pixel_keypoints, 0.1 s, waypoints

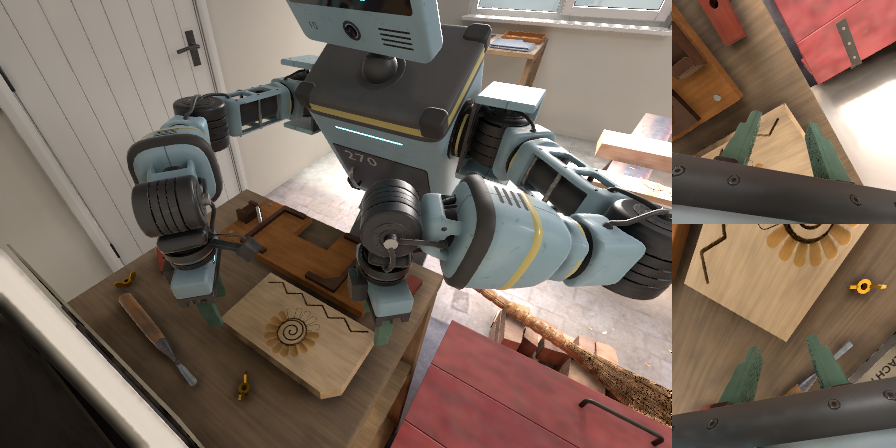R -200 136 545, 3 76 65, 18 63 -75, 50. L 62 153 514, -1 77 64, 18 63 -75, 50. Base. Camera 532, -2 -77 -64

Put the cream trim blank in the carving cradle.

R362554518385602514383653516 L544577522 B500500500
